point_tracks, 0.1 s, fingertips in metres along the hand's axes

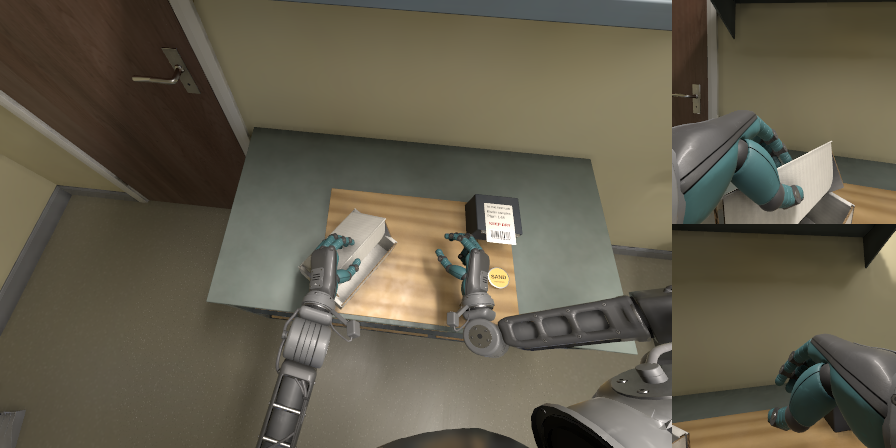R 273 54 719, -39 -46 80, 50 -83 -23, 29, tips 16 25 125, 24 69 125, 6 68 125, -10 40 66. L 34 64 660, 55 -23 80, 33 94 5, 31, tips 19 -21 125, 21 -67 126, 4 -67 125, -12 -65 122. Base. Camera 815, 0 -37 -93
0: (483.8, 273.7, 0.623)
1: (439.3, 252.9, 0.725)
2: (450.9, 236.8, 0.713)
3 thumb: (0.016, 0.025, 0.125)
4 index: (0.024, 0.069, 0.125)
5 middle: (0.006, 0.068, 0.125)
6 ring: (-0.010, 0.040, 0.066)
10: (318.4, 270.1, 0.564)
11: (353.7, 261.4, 0.661)
12: (346.4, 240.6, 0.659)
13 thumb: (0.019, -0.021, 0.125)
14 index: (0.021, -0.067, 0.126)
15 middle: (0.004, -0.067, 0.125)
16 ring: (-0.012, -0.065, 0.122)
base: (0.000, 0.000, 0.000)

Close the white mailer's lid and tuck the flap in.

0: (497.6, 279.2, 0.629)
1: (459.0, 255.9, 0.739)
2: (469.9, 240.1, 0.721)
3 thumb: (0.015, 0.025, 0.125)
4 index: (0.023, 0.069, 0.125)
5 middle: (0.005, 0.068, 0.125)
10: (324.7, 275.9, 0.570)
11: (355.4, 263.8, 0.671)
12: (349.8, 244.2, 0.664)
13 thumb: (0.016, -0.023, 0.124)
15 middle: (0.004, -0.066, 0.125)
16 ring: (-0.012, -0.064, 0.122)
